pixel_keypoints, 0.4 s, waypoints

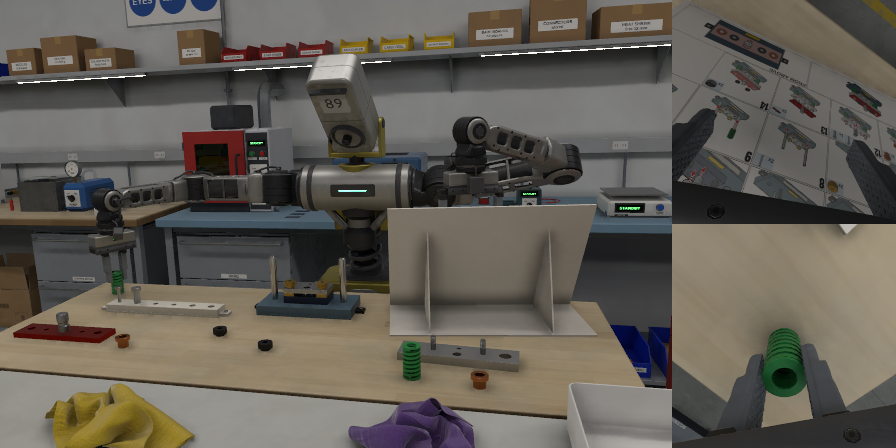R -595 142 1573, 4 98 19, -70 16 -70, 29. L 300 3 1297, 4 98 19, 99 -6 9, 110. Base. Camera 467, -4 -98 -19

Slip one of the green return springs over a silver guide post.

R285494490297557488283563492 L632421500 B500500500
